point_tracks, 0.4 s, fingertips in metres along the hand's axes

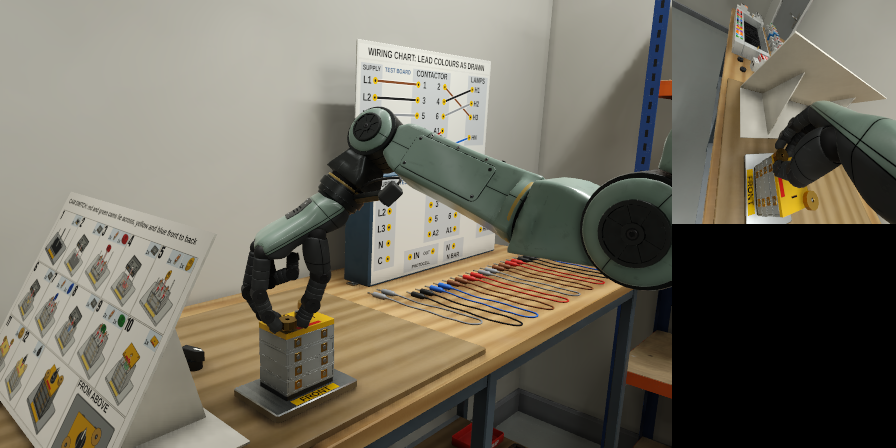R -62 122 723, -1 98 19, -99 2 -17, 16, tips 19 40 148, 30 75 149, 8 74 149, -14 49 71. Base. Camera 399, 2 -98 -19
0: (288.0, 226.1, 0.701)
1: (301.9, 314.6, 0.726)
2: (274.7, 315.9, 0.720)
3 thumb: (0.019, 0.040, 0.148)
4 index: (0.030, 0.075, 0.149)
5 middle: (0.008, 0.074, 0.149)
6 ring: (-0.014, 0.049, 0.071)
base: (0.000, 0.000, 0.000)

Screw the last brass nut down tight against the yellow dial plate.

0: (287.7, 226.5, 0.699)
1: (294.7, 316.8, 0.718)
2: (280.5, 314.2, 0.726)
3 thumb: (0.021, 0.051, 0.145)
4 index: (0.029, 0.070, 0.147)
5 middle: (0.008, 0.069, 0.147)
6 ring: (-0.014, 0.050, 0.068)
